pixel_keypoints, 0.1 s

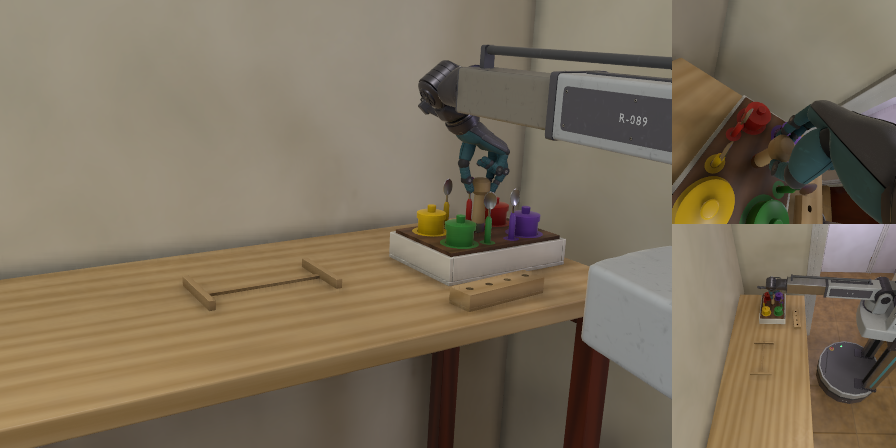R 286 -76 1479, -3 96 27, 93 -7 37, 30, tips 14 25 122, 24 70 123, 5 69 123, -8 28 64, -17 31 56. Base. Camera 464, 2 -97 -26

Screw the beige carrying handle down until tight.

R647352501634441507651442494t505527490i498485497m500486495r500500499l500500501 B500500500
